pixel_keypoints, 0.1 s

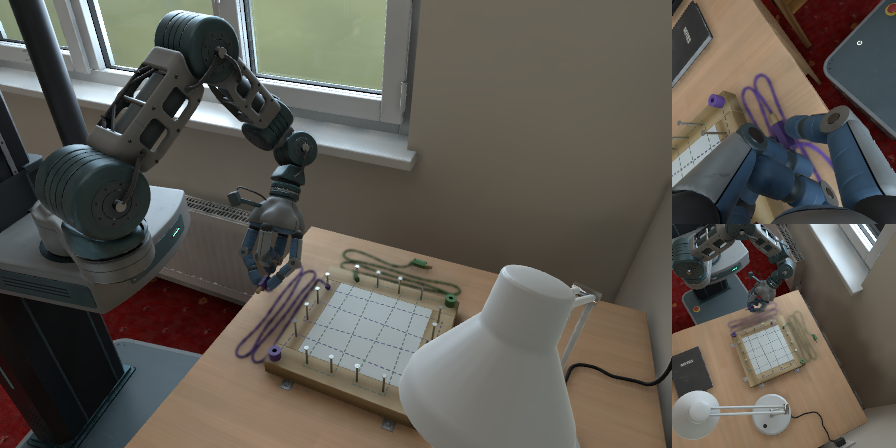R -139 106 890, -22 97 -11, 23 16 96, 0, tips 0 21 128, 14 0 156, 0 -19 96, -17 0 157. Base. Camera 665, 0 -82 -57

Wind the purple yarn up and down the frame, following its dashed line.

R443477505434566503437567503t500508492i488500494m500495500r513501493 B500500500
